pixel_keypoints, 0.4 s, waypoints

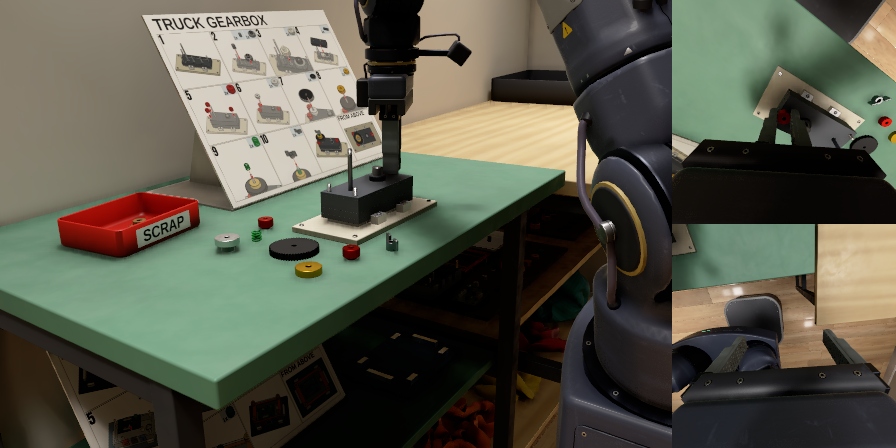R 384 -259 911, 3 95 31, 62 -26 74, 110. L 76 -83 898, 3 95 31, -20 31 -93, 18. Camera 263, -3 -95 -31

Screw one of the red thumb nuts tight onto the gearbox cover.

R784109500760223500789216500 L553274500544409513564405488
